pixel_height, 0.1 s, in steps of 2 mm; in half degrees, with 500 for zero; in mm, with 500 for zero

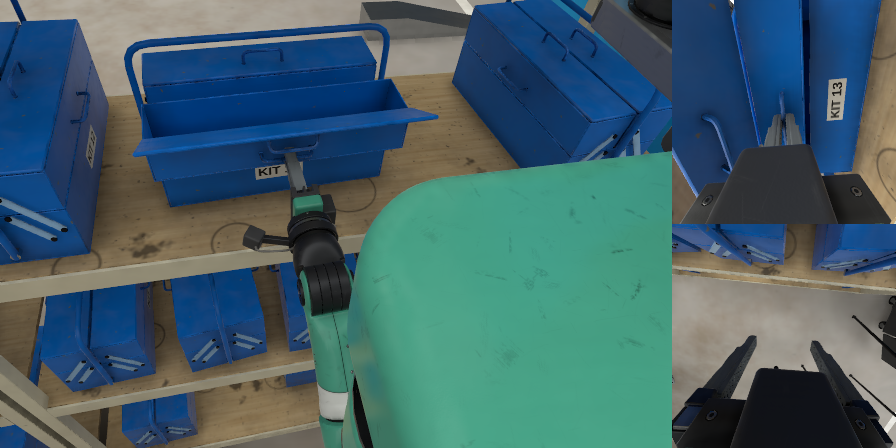R 196 946 450, 0 100 0, 98 0 22, 80. L -38 519 557, -25 -1 97, 0 100 1, 6. Camera 1928, 5 77 63, 100 -7 0

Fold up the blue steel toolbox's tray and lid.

R396343491500500500500 L285145703500500500501
